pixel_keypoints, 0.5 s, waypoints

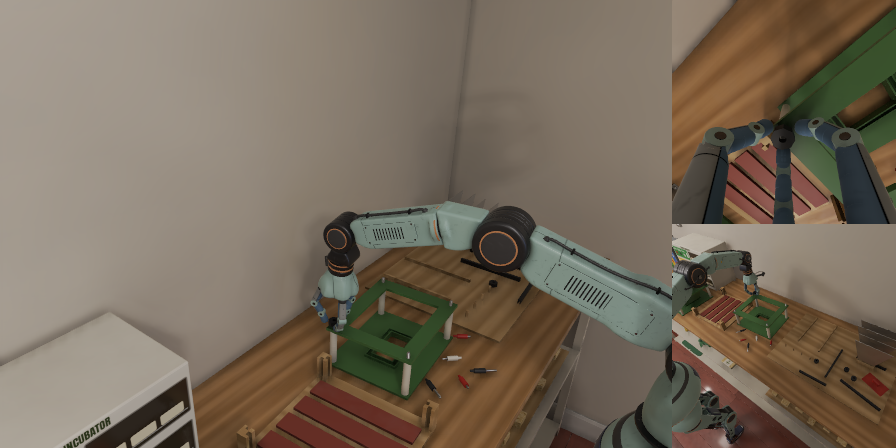R -4 234 1315, -9 86 50, 96 20 -17, 30, tips 0 -23 147, 20 12 146, -20 11 146. Base. Camera 1739, 2 -90 -44

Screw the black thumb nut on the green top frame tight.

R502582500486644491508640509t500499500i501501500m499501500 B500500500
